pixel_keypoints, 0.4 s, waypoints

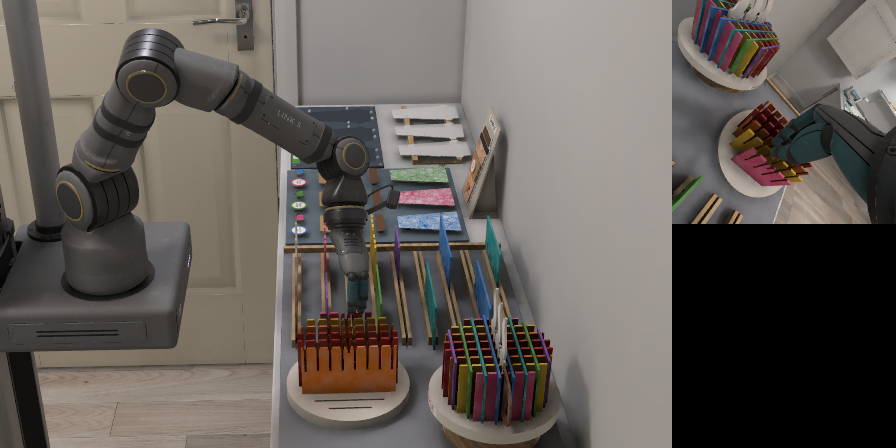R 31 120 1598, 1 87 49, 6 49 -87, 0, tips 12 33 105, 18 46 106, 4 45 105. Base. Camera 1811, 0 -87 -49

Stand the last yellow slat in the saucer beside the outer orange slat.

R526453547520548547532561544t500493500i500506500m500506501 B500500500
